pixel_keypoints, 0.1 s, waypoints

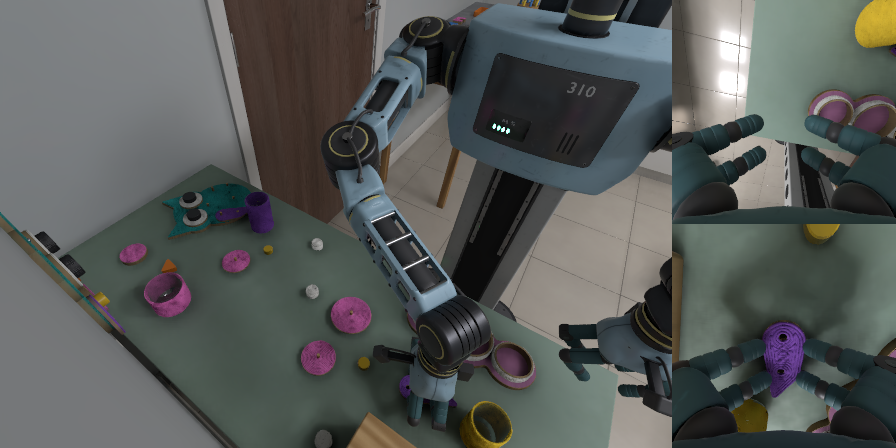R 146 286 585, 1 70 71, 20 -70 68, 31, tips 19 -23 109, 19 24 109, -19 20 110, -19 -20 109. L 383 221 503, 1 70 72, -92 -28 28, 35, tips 18 26 110, 19 -26 110, -19 -25 110, -19 26 110. Base. Camera 618, -1 -70 -72

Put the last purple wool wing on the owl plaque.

R598706501584764512584733491t500503498i500496498m500495497r500505497 L810667498739714497778734500t500500500i500500501m500500500r500500500 B500500500
